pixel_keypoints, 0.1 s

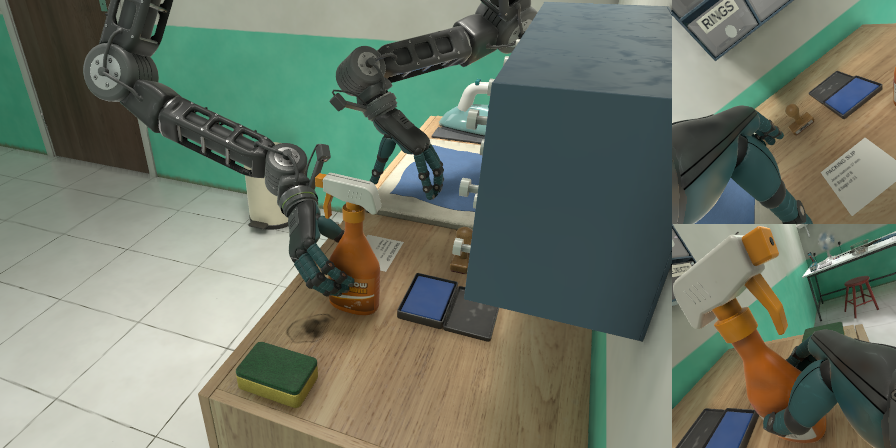R 25 73 824, 76 65 -2, -42 46 -78, 48, tips 16 13 125, 21 75 125, 4 76 126, -12 75 122. L 125 -72 992, 0 88 48, -85 -25 46, 96, tips 15 12 123, 21 -106 124, 4 -106 125, -13 -107 122. Camera 550, -2 -86 -51

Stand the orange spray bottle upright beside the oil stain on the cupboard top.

R457495502524549508504591496t499492499i500510500m500511499r500507500 L569349500538431500594451500
